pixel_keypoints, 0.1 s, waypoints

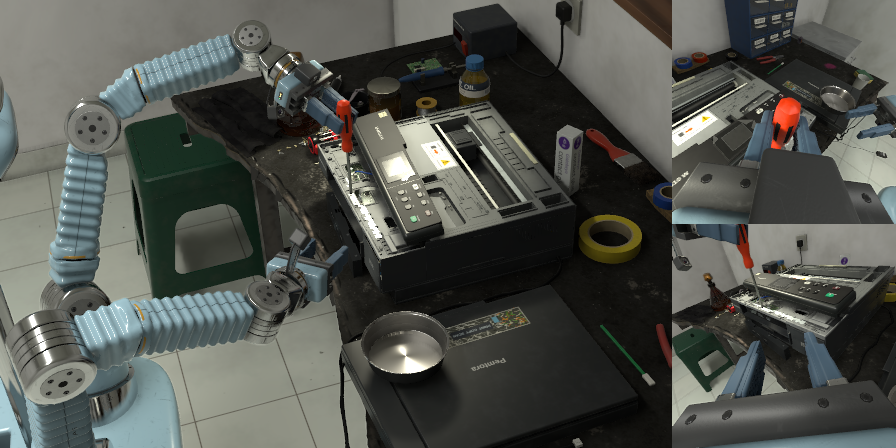R -16 47 1785, 42 -38 83, 91 20 -37, 48. L 13 -181 1893, 73 63 -28, -66 51 -56, 27. Camera 1298, -7 -79 -62

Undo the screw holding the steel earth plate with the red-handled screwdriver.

R458586499471534500508548500 L444312480506356504507346499
